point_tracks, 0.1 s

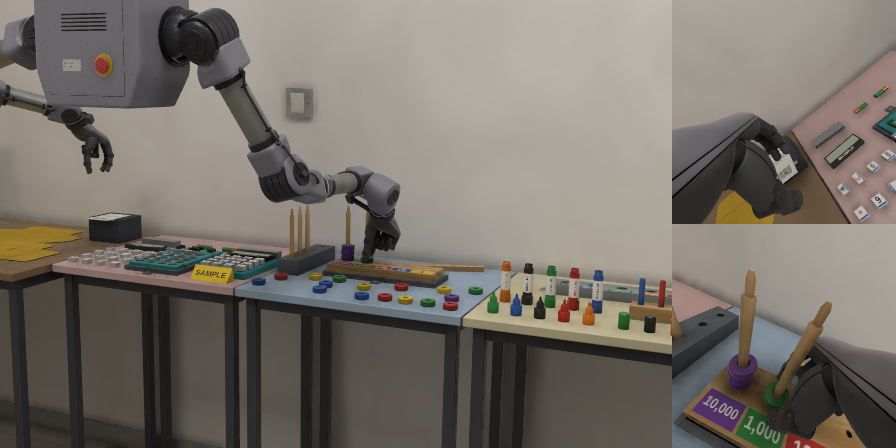R 87 85 2339, -29 93 24, 41 -10 90, 24, tips 15 20 124, 23 73 125, 5 44 66, -12 42 59, -27 39 54. L -686 -161 2572, -1 99 17, -47 14 -87, 48, tips 15 -15 124, 23 -78 125, 5 -78 125, -11 -40 66, -27 -38 59. Base. Camera 526, 1 -99 -17
0: (382.3, 212.9, 2.310)
1: (365.2, 256.6, 2.319)
2: (371.6, 254.4, 2.359)
3: (0.015, 0.020, 0.124)
4: (0.023, 0.073, 0.125)
5: (0.005, 0.044, 0.066)
6: (-0.012, 0.042, 0.059)
7: (-0.027, 0.039, 0.054)
10: (95.2, 125.2, 2.552)
11: (88.2, 168.2, 2.542)
12: (104.9, 166.1, 2.602)
13: (0.015, -0.015, 0.124)
14: (0.023, -0.078, 0.125)
15: (0.005, -0.078, 0.125)
16: (-0.011, -0.040, 0.066)
17: (-0.027, -0.038, 0.059)
base: (0.000, 0.000, 0.000)

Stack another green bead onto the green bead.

0: (387.0, 208.2, 2.295)
1: (369.3, 252.2, 2.304)
2: (376.8, 249.8, 2.347)
3: (0.015, 0.017, 0.124)
4: (0.023, 0.076, 0.125)
5: (0.005, 0.044, 0.072)
6: (-0.012, 0.041, 0.064)
7: (-0.027, 0.038, 0.058)
10: (95.3, 125.3, 2.552)
11: (88.3, 168.2, 2.542)
12: (104.9, 166.1, 2.601)
